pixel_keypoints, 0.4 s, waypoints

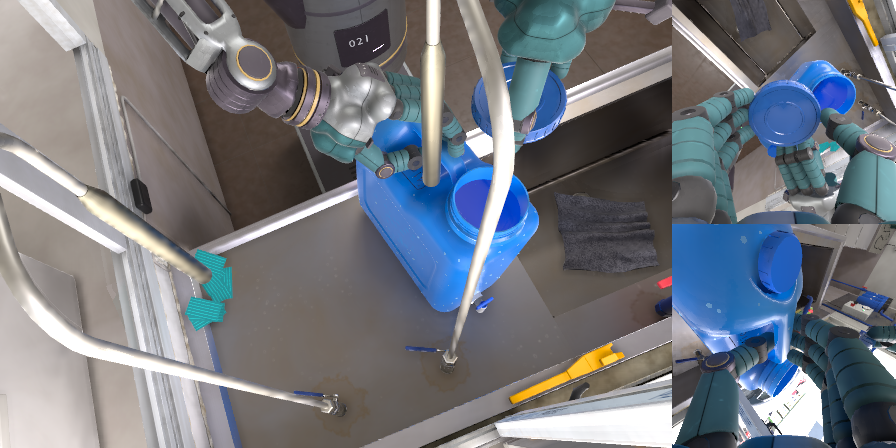R 168 -139 833, 84 16 52, 48 -65 -58, 17, tips 0 -26 231, 37 10 234, 0 19 234, -37 17 234. L 271 -187 707, 17 39 91, -35 88 -31, 123, tips 0 78 232, 37 -61 235, 0 -73 235, -37 -67 235. Camera 1128, -17 -38 -91

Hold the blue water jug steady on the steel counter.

R553352498605383495612368506t500519492i500493497m500492497r500493497 L705212500677359503698253497t500477499i500512499m500513500r500512499
